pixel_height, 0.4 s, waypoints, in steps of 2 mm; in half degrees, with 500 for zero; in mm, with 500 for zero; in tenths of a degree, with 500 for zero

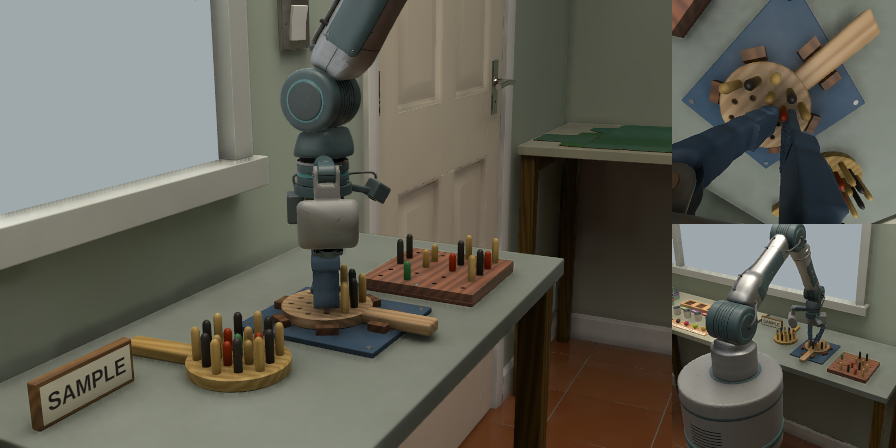R -19 341 971, 0 100 -1, 6 -1 -100, 8. Base. Camera 1200, 0 25 97, 100 2 0

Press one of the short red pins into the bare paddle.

R326301427500500500492 B500500500
